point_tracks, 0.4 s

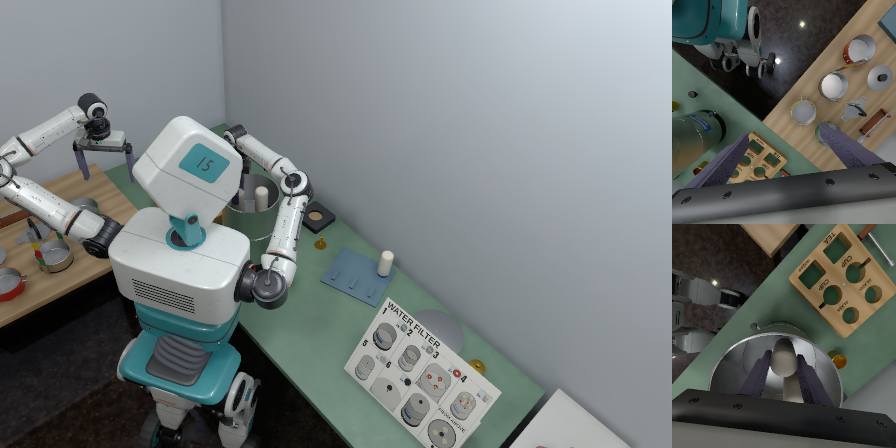R -343 -99 1867, -11 69 72, 18 -70 70, 44. L -708 -149 1676, -12 69 72, -99 -4 -12, 128. Base. Camera 1586, 11 -69 -72
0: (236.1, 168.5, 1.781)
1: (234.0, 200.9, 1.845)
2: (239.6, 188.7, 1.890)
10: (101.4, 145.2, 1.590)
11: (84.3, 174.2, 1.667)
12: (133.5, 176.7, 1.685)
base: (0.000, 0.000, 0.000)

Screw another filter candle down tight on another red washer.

0: (236.0, 169.3, 1.785)
1: (229.1, 197.6, 1.859)
2: (244.2, 193.2, 1.883)
10: (101.5, 145.1, 1.590)
11: (84.4, 174.1, 1.668)
12: (133.6, 176.6, 1.685)
